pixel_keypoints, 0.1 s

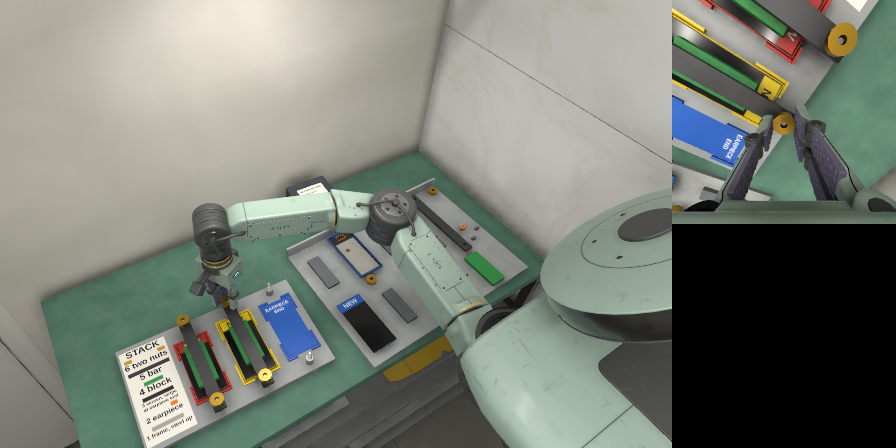R -252 172 1131, -4 68 73, -88 -37 30, 26. Base. Camera 1021, 4 -68 -73

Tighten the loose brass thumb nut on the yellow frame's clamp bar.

R384562500395619496387602503 B500500500
